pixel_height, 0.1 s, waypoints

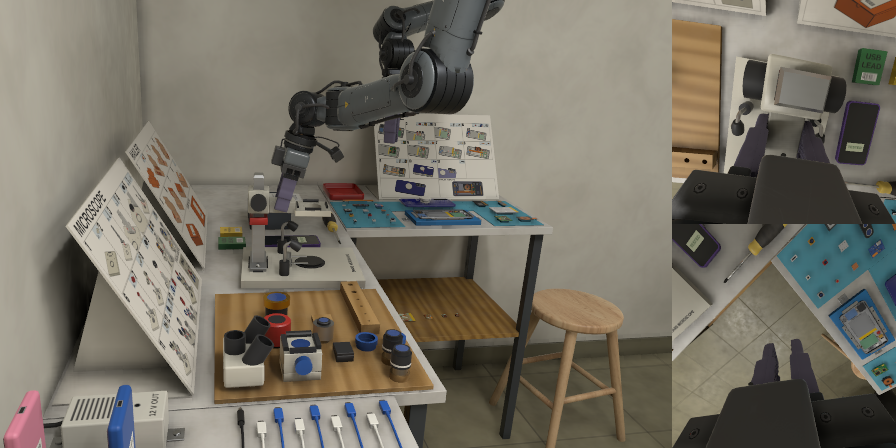R 154 251 1524, 0 100 0, 34 0 94, 17. L -100 355 1236, -26 97 -3, -12 0 99, 36. Base. Camera 515, 2 31 95, 100 -5 0

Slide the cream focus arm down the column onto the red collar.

R390137263 L281206150500499500464 B500500501
